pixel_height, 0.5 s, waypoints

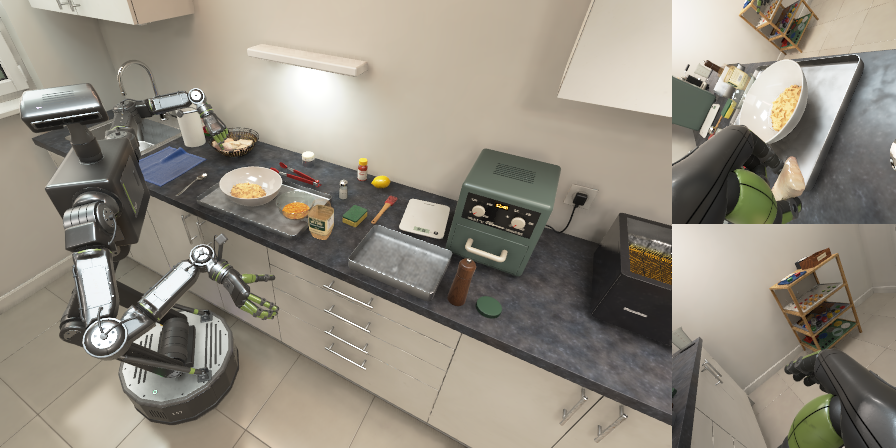R -173 801 670, 89 43 18, 20 0 -98, 96, tips 15 -12 123, 21 106 124, 4 106 126, -13 107 121, -27 101 104. L -518 769 1499, 19 98 11, -54 1 84, 10, tips 14 -30 125, 15 -65 126, 7 -44 66, -10 -42 58, -21 -41 53. Base. Camera 911, 0 63 77, 100 -1 0

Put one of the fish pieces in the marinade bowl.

R271292112500500500500t500499500i500500500m500500500r500499500l499503498 L219145142500500500490t501496499i501505499m500500505r499500505l500501503 B520469500
